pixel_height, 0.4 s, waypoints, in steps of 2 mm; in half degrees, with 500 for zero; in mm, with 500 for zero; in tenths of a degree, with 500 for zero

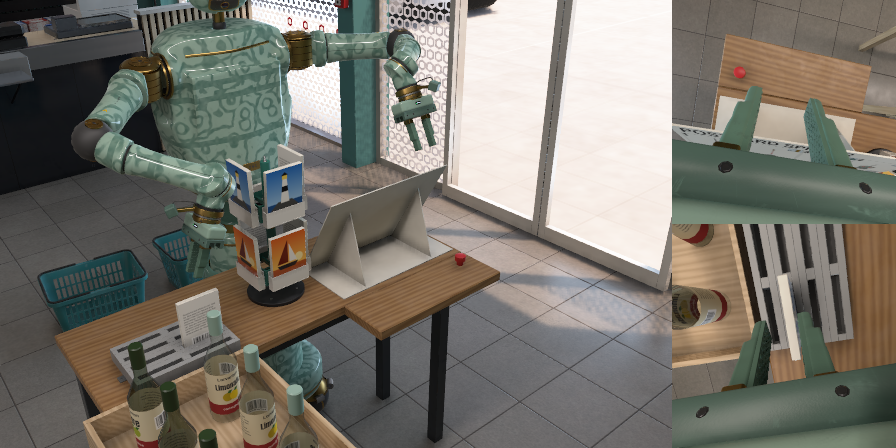R -350 787 1325, -29 93 -24, -63 0 77, 26. L 214 632 1680, 28 88 -38, -81 0 -59, 40. Base. Camera 1772, -2 46 89, 100 3 0

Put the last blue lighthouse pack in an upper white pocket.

R193293461499504500500 L424143570 B500500500
